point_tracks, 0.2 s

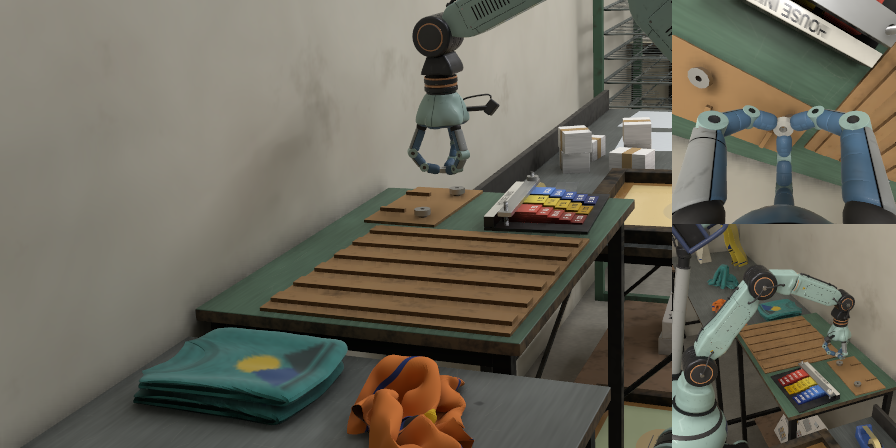R 199 -93 2042, 7 96 28, -48 28 -83, 17, tips 0 -17 132, 14 8 132, -14 8 132. Base. Camera 559, -7 -96 -27
0: (441.0, 107.0, 2.009)
1: (448.1, 169.6, 2.058)
2: (439.9, 174.4, 2.027)
3: (0.000, -0.017, 0.132)
4: (0.014, 0.008, 0.132)
5: (-0.014, 0.008, 0.132)
base: (0.000, 0.000, 0.000)

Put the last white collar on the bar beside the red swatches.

0: (465.2, 109.0, 1.963)
1: (470.3, 174.0, 2.005)
2: (466.1, 177.0, 1.986)
3: (0.000, -0.015, 0.131)
4: (0.011, 0.007, 0.130)
5: (-0.011, 0.007, 0.130)
